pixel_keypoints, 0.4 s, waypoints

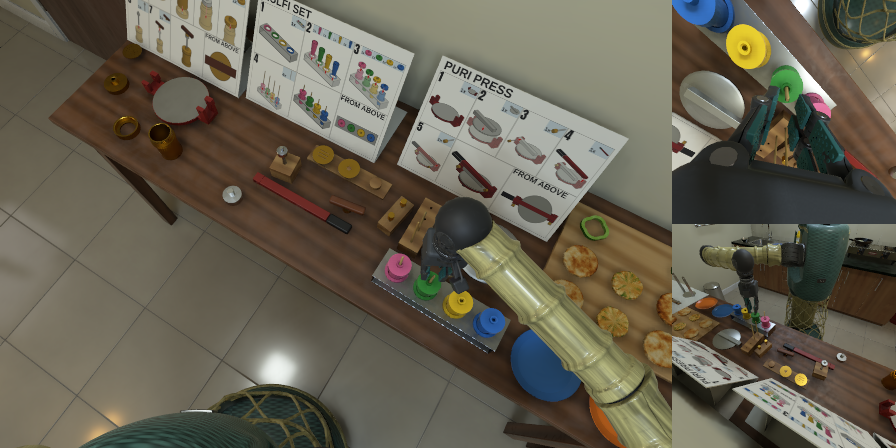R 202 88 914, 1 38 92, -99 -9 5, 24. Base. Camera 1043, -1 -38 -93

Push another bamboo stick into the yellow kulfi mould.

R609471489607509490586506490 B500500500
